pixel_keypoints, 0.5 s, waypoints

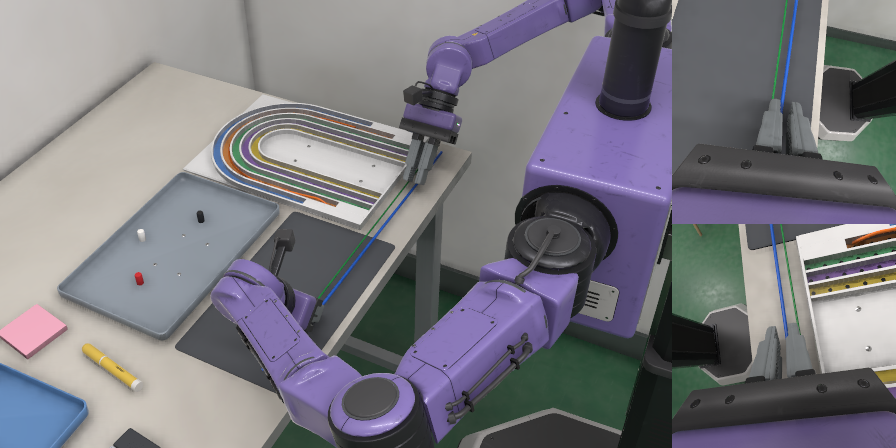R 141 -85 1567, -28 96 10, -87 -29 40, 12. L -40 131 1335, 36 19 91, 86 30 -41, 12. Base. Camera 1816, -4 -74 -67

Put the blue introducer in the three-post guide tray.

R597339505586439505570432505 L442624506484641506466630506 B500500500
